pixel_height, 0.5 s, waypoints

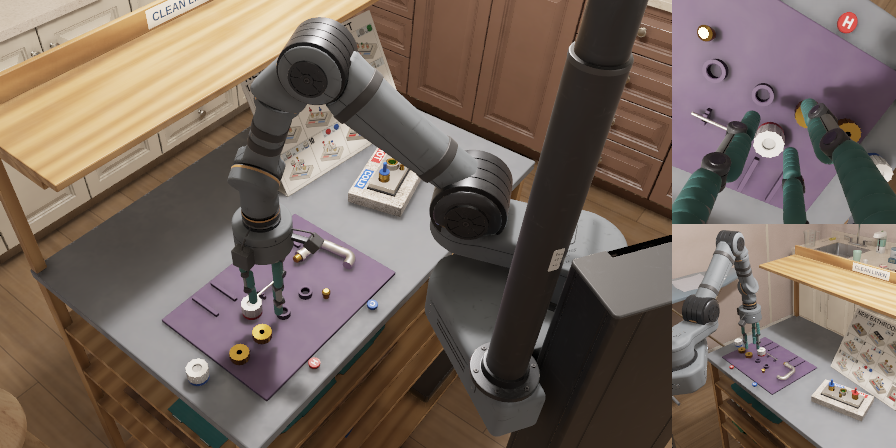R -117 981 819, 1 100 0, 52 0 -85, 48. Base. Camera 1072, 0 70 72, 100 0 0

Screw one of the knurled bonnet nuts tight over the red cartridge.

R260318062499471501500
